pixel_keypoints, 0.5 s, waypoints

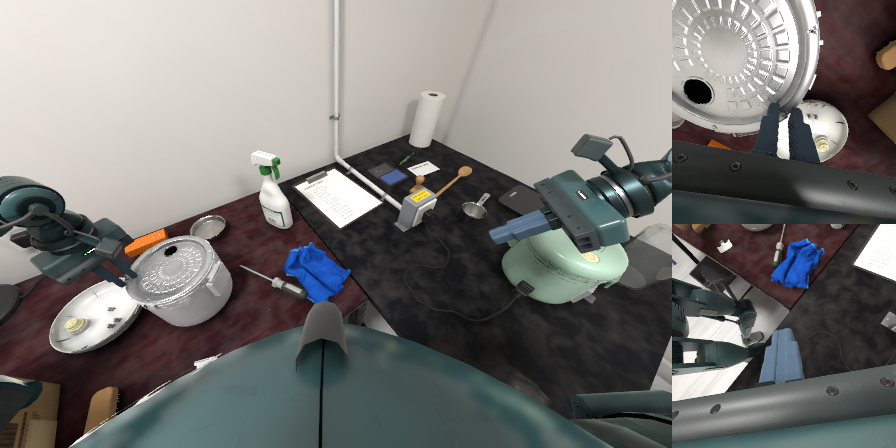R 274 19 374, -70 42 58, 13 -73 68, 0. L -442 110 467, -2 68 73, -49 63 -60, 12. Base. Head -2 47. Camera 584, 0 -68 -74

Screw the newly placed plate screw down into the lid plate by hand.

R760464500665524495659507504 L241524500290585503289569499 B500500500
